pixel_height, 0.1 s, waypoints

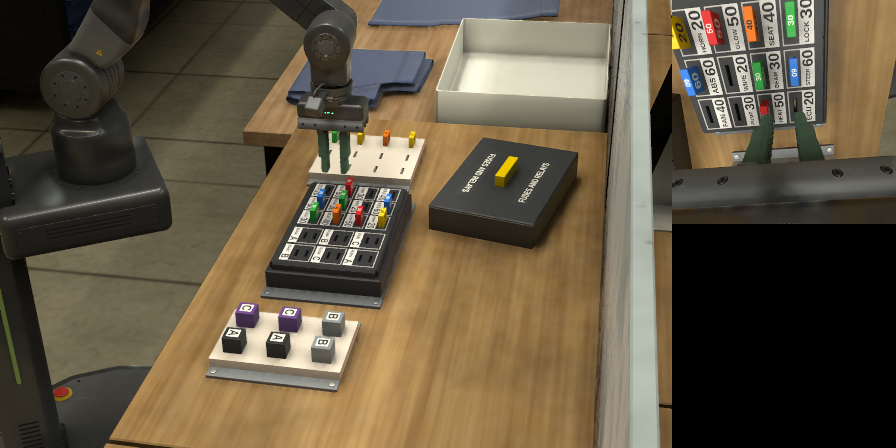R -35 860 1699, 0 100 0, -97 0 23, 22. Base. Camera 963, -2 50 87, 100 4 0

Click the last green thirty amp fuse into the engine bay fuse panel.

R334144103501499500500 B500500500
